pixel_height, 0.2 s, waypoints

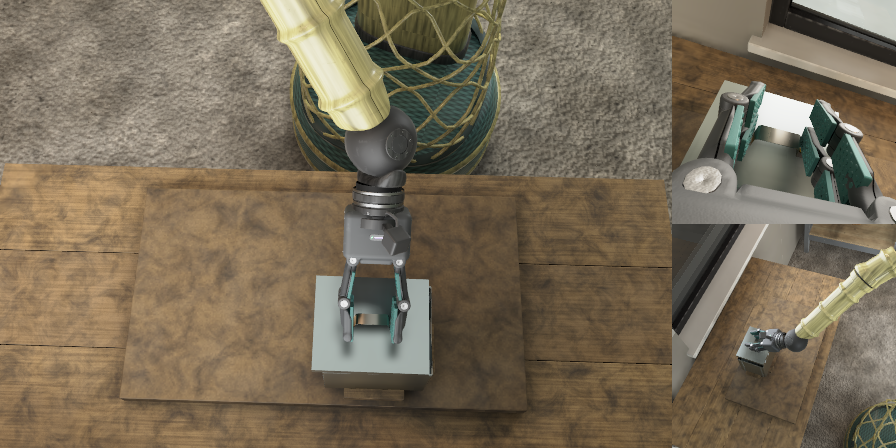R 37 944 235, -4 56 -83, -100 -1 4, 47. Camera 1162, -1 93 36, 100 1 0

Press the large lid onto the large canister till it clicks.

R378322216500500500487
